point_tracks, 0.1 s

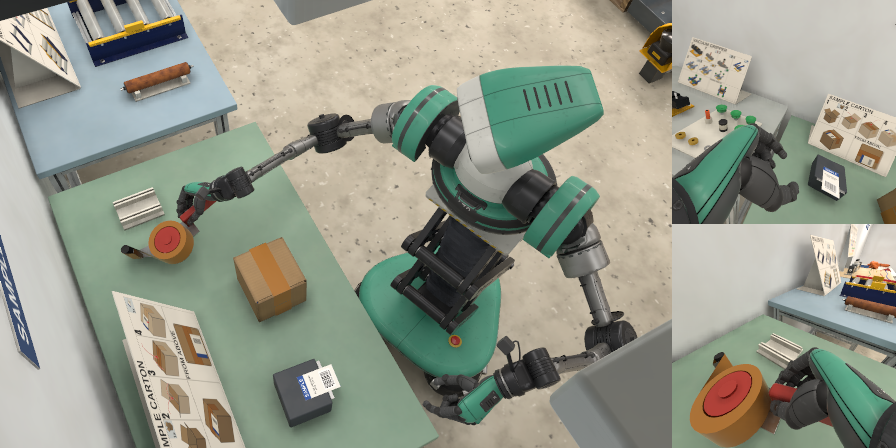R -405 -21 1713, -42 75 51, -70 -63 34, 16, tips 16 28 125, 22 60 126, 4 59 125, -12 57 121, -27 59 109. L 202 348 1303, -71 1 70, 46 -74 48, 23, tips 15 -21 124, 15 -73 125, 7 -43 74, -9 -41 66, -21 -39 60. Base. Camera 1577, 5 -51 -86
0: (199.2, 180.6, 1.651)
1: (189.6, 219.5, 1.706)
2: (181.2, 211.2, 1.719)
3: (0.016, 0.028, 0.125)
4: (0.022, 0.060, 0.126)
5: (0.004, 0.059, 0.125)
6: (-0.012, 0.057, 0.121)
7: (-0.027, 0.059, 0.109)
10: (484.4, 403.5, 1.218)
11: (437.2, 383.4, 1.313)
12: (429.1, 401.5, 1.292)
13: (0.015, -0.021, 0.124)
14: (0.015, -0.073, 0.125)
15: (0.007, -0.043, 0.074)
16: (-0.009, -0.041, 0.066)
17: (-0.021, -0.039, 0.060)
base: (0.000, 0.000, 0.000)

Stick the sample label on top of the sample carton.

0: (202.0, 185.5, 1.675)
1: (190.5, 222.0, 1.732)
2: (185.7, 217.2, 1.739)
3: (0.021, 0.060, 0.113)
4: (0.020, 0.040, 0.118)
5: (0.005, 0.053, 0.123)
6: (-0.012, 0.055, 0.120)
10: (484.7, 403.3, 1.218)
11: (437.5, 383.2, 1.313)
12: (429.4, 401.3, 1.292)
15: (0.006, -0.043, 0.074)
16: (-0.009, -0.041, 0.067)
17: (-0.021, -0.039, 0.059)
